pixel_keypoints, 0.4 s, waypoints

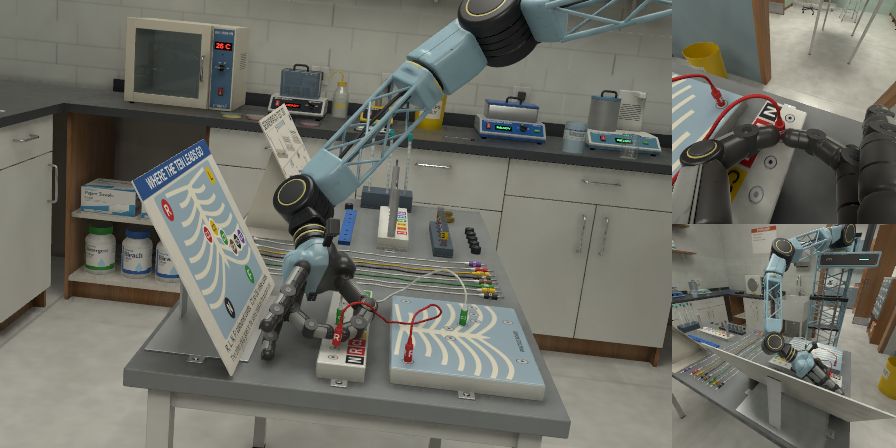R -4 164 1237, 18 70 -69, -96 -3 -29, 2, tips 0 -17 161, 30 105 172, 0 8 159, -30 94 176. Camera 1298, 9 -97 -24

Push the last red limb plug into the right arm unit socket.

R482581500501671500489671501t500521485i500503498m500474481r500500500
